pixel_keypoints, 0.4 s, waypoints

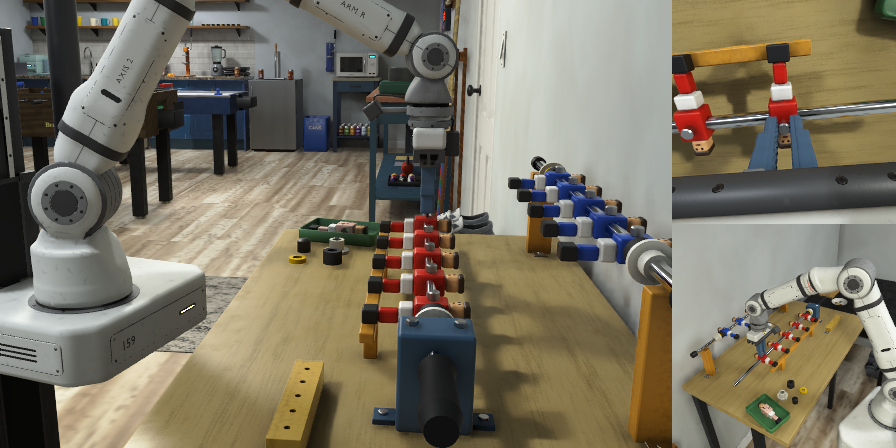R 142 -31 1110, 1 97 24, 12 -24 96, 11. Camera 331, 0 -97 -23

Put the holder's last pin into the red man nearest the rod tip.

R592368503590484508590480498
